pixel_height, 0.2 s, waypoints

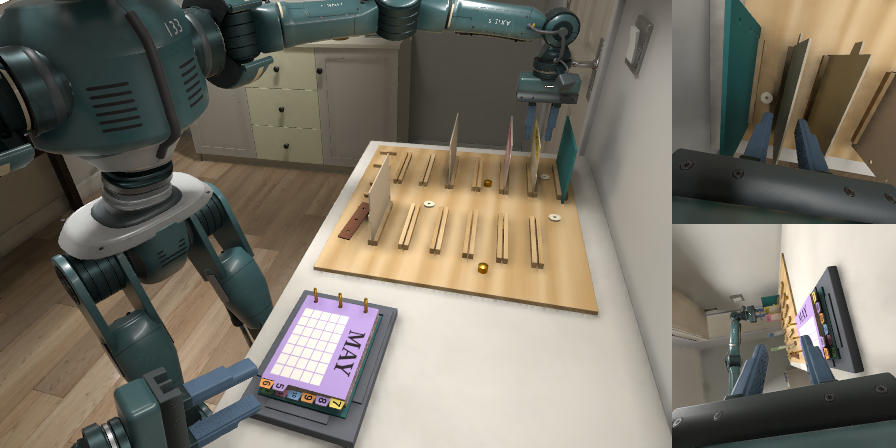R -122 418 309, 76 17 63, -6 98 -19, 40. L 402 407 902, 0 100 -1, -95 0 30, 28. Base. Camera 521, -3 56 83, 100 6 0

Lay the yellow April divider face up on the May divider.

R244388103500500500500 L537133113500500500472 B500500500
